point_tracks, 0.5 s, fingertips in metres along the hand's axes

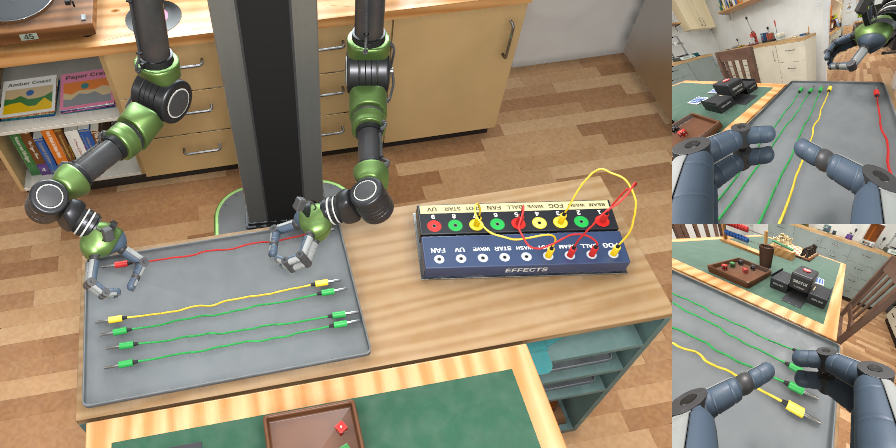R -423 140 1332, 40 91 -5, -76 31 -57, 17, tips 0 -18 130, 12 16 130, -12 17 131. L -127 75 1363, -71 69 -12, -58 -47 67, 18, tips 0 18 129, 12 -16 130, -12 -16 130. Base. Camera 1269, 0 -59 -81
0: (100.8, 238.0, 1.338)
1: (132.5, 289.5, 1.343)
2: (115.0, 296.3, 1.322)
3 thumb: (0.000, -0.018, 0.130)
4 index: (0.012, 0.016, 0.130)
5 middle: (-0.012, 0.017, 0.131)
10: (314.8, 218.9, 1.378)
11: (268.4, 254.9, 1.375)
12: (277.8, 264.2, 1.350)
13 thumb: (0.000, 0.018, 0.129)
14 index: (0.012, -0.016, 0.130)
15 middle: (-0.012, -0.016, 0.130)
base: (0.000, 0.000, 0.000)

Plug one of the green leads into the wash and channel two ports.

0: (93.8, 293.0, 1.271)
1: (122.0, 339.9, 1.331)
2: (110.8, 351.0, 1.299)
5 middle: (-0.012, 0.017, 0.130)
10: (330.0, 245.3, 1.332)
11: (304.6, 289.9, 1.386)
12: (309.2, 299.8, 1.353)
13 thumb: (0.000, 0.018, 0.130)
15 middle: (-0.012, -0.017, 0.130)
